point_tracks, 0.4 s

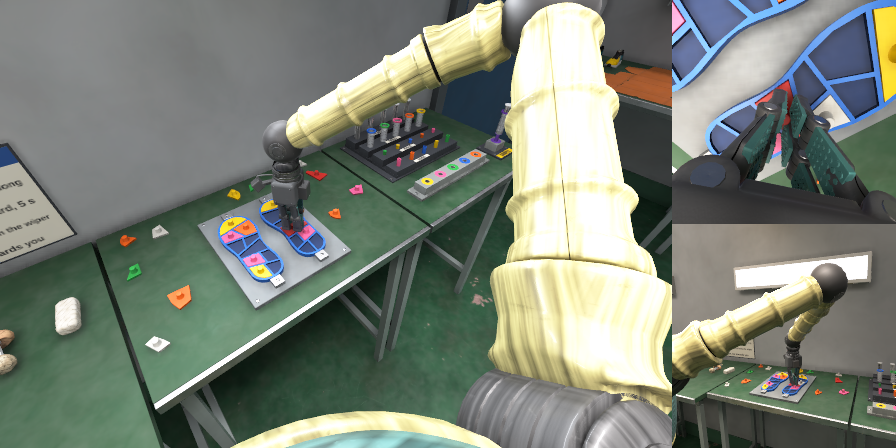R -111 -4 847, 0 73 68, 22 -66 72, 7. Base. Camera 1481, 0 -73 -69
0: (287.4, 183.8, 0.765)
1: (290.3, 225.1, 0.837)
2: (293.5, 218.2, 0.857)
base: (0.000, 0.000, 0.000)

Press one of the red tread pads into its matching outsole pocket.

0: (288.2, 191.2, 0.780)
1: (291.3, 230.2, 0.855)
2: (293.7, 225.1, 0.869)
